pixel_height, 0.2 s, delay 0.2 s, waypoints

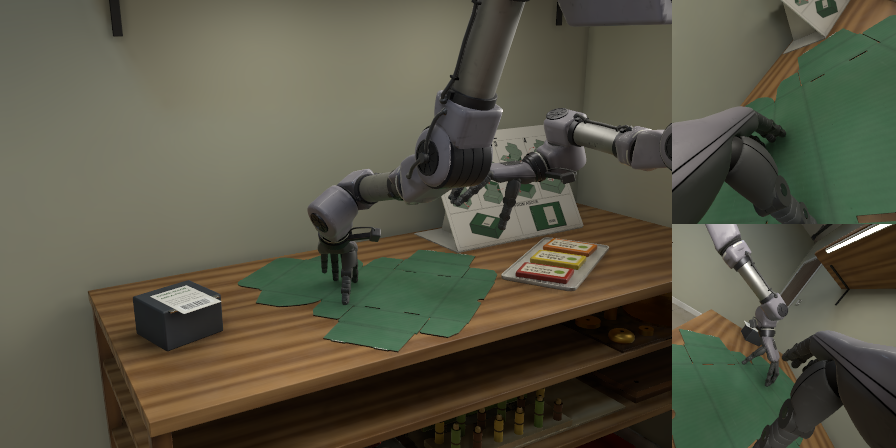R 293 368 1377, -51 86 -8, -84 -52 -14, 96, tips 15 -12 123, 26 105 124, 5 106 125, -16 106 122, -40 102 103. L 11 511 1328, 0 100 3, -11 2 -99, 96, tips 17 13 123, 26 -105 124, 5 -110 125, -16 -106 122, -40 -102 103. Base. Camera 525, -1 27 96, 100 3 0

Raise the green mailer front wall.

R479211158t500500500i500500500m500500500r500500500 L338290011499505500500t497499500m500506501 B500500500
